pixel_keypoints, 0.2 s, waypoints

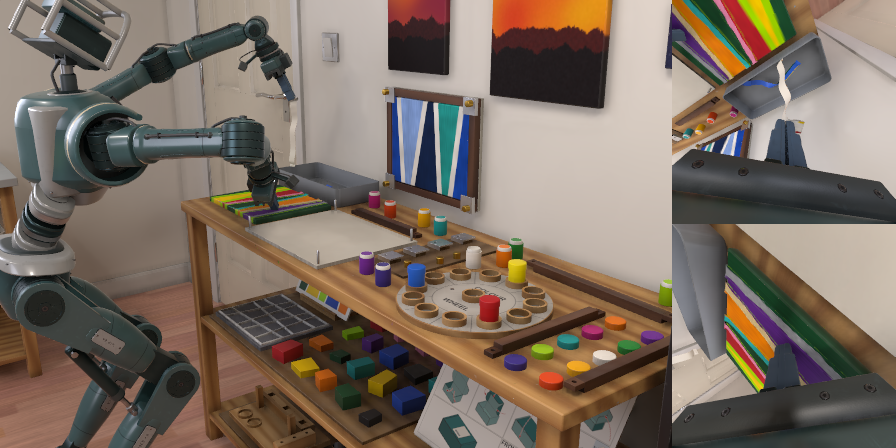R -165 -51 1930, 15 55 82, -13 84 -53, 0. L -131 -369 2078, 43 83 36, 15 -46 88, 1. Base. Camera 541, -3 -96 -29

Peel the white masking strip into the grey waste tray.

R427433502438467503437480500 L435232499458285498457286501 B500500500
